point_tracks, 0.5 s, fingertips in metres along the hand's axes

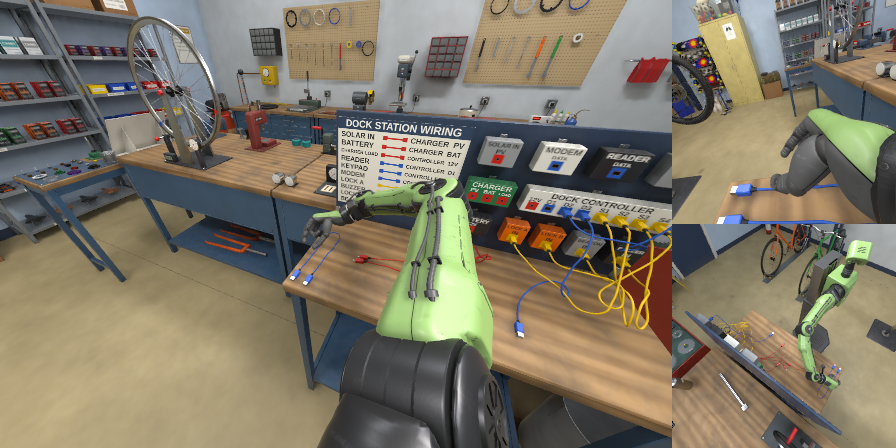R -84 61 731, -49 87 -4, -78 -41 47, 16, tips 15 25 124, 15 68 125, 7 43 74, -10 40 66. Base. Head -60 36. Camera 547, 0 -81 -58
0: (327.1, 209.6, 0.737)
1: (313.2, 244.0, 0.723)
2: (305.3, 239.1, 0.740)
3 thumb: (0.015, 0.025, 0.124)
4 index: (0.015, 0.068, 0.125)
5 middle: (0.007, 0.043, 0.074)
6 ring: (-0.010, 0.040, 0.066)
base: (0.000, 0.000, 0.000)
head: (-1.044, 0.620)

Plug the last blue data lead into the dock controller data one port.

0: (332.5, 221.9, 0.732)
1: (323.2, 258.4, 0.708)
2: (313.8, 254.4, 0.723)
4 index: (0.014, 0.068, 0.125)
5 middle: (0.006, 0.043, 0.074)
